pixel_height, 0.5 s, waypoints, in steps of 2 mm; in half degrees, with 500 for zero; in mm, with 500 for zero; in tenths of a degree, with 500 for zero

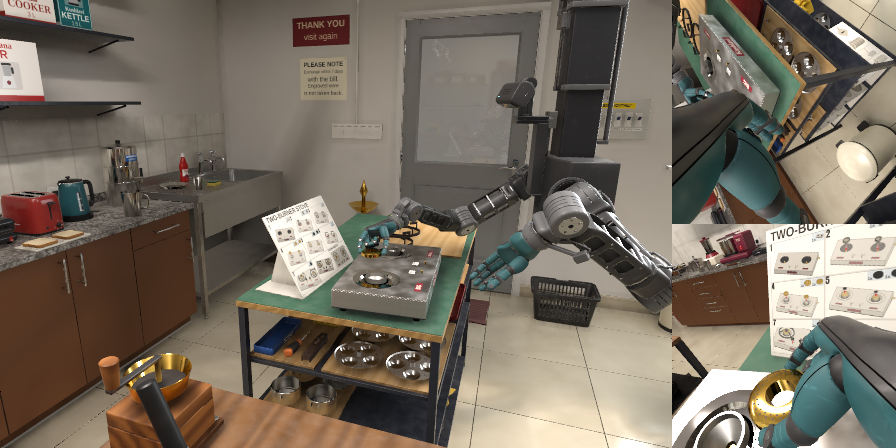R 122 491 1472, -20 65 -74, -96 1 27, 44, tips 14 7 125, 14 88 126, 7 45 63, -10 43 55. L 333 391 933, -75 64 -17, -12 -38 -92, 96, tips 15 12 123, 21 -106 124, 4 -106 125, -13 -107 122. Base. Camera 1496, 0 26 97, 100 0 0

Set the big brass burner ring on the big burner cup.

R374258497500500500485t503523498i503476498m500500500r500499501 L486284553 B500500500
